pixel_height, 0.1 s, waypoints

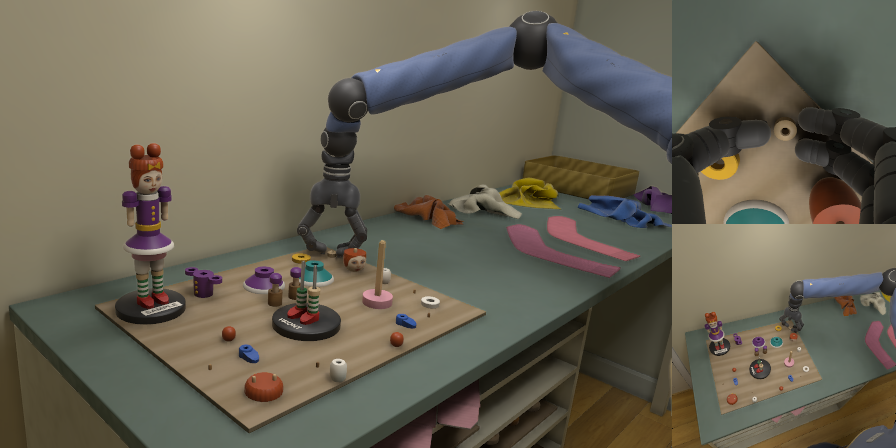R 18 472 1292, 0 100 0, 100 0 -6, 22, tips 0 -23 159, 15 21 160, -15 21 160. Camera 488, 2 30 95, 100 -6 0

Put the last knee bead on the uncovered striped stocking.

R331252015500501500499t500501500i500500500m500500500
